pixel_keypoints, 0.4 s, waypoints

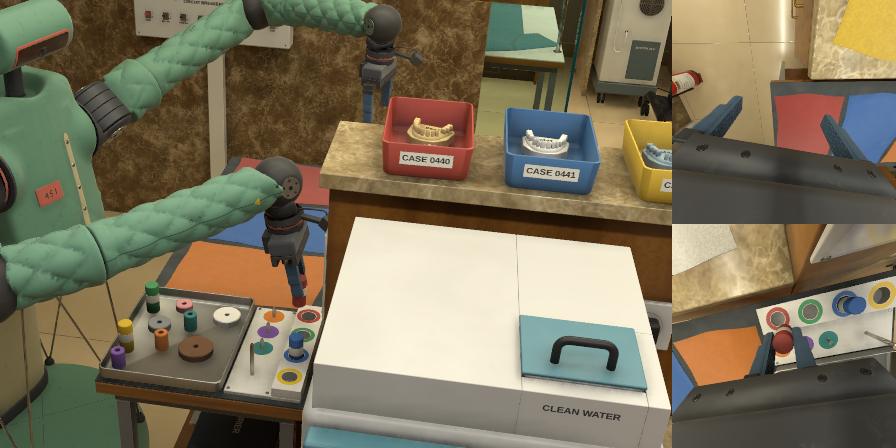R -67 111 1636, 16 88 45, -16 48 -87, 24. L 98 -275 2165, -4 87 49, -39 44 -81, 110. Base. Camera 998, 4 -87 -49

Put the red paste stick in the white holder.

R460514511474591509470608512 L543256500530342500549315500 B500500500
